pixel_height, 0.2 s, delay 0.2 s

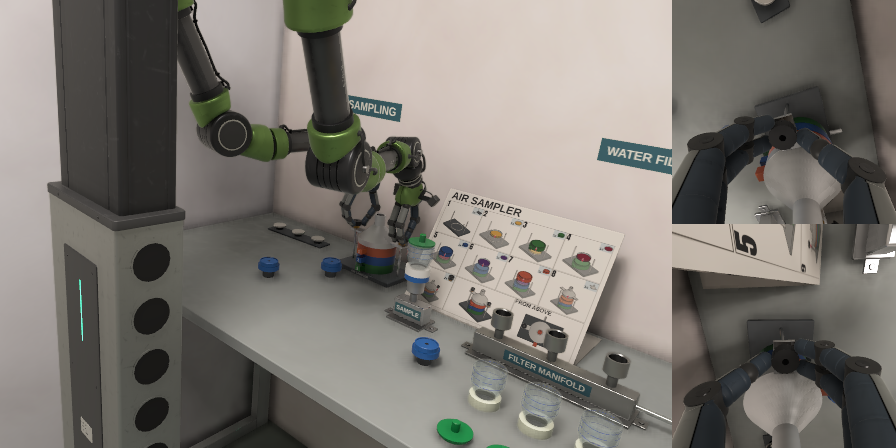R 217 453 1383, -4 100 -5, -62 -6 -78, 21, tips 0 -20 146, 12 18 146, -12 19 146. L 103 453 1494, -6 100 -2, 93 7 37, 21, tips 0 20 145, 12 -18 146, -12 -18 147. Base. Camera 582, 3 30 95, 100 -9 0

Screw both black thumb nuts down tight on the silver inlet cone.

R402236129500534500483t500508497i500495499m500495499 L357219128500535500484t500494498i500505499m500505498 B500500500
